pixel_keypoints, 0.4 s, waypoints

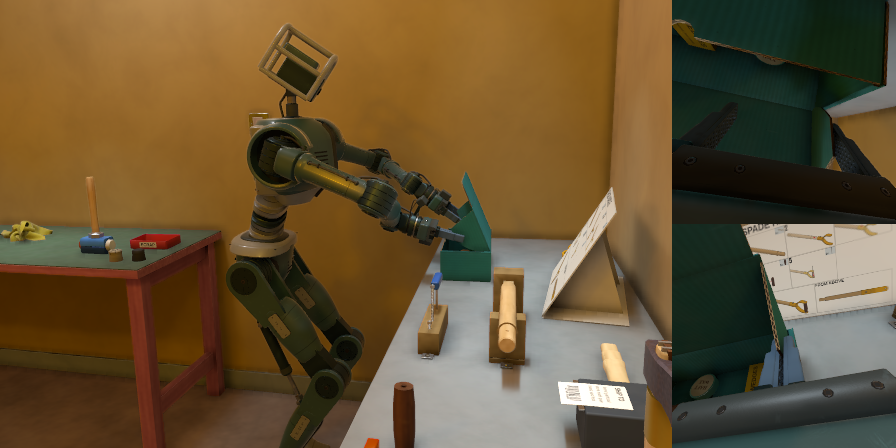R 364 40 1814, 95 26 -18, -24 21 -95, 2. L 420 -13 2047, 81 58 -9, 25 -19 95, 110. Base. Camera 533, -3 -98 -19

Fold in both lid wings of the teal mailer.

R580520505620528500620529505 L592471503624494502622506502 B500500500
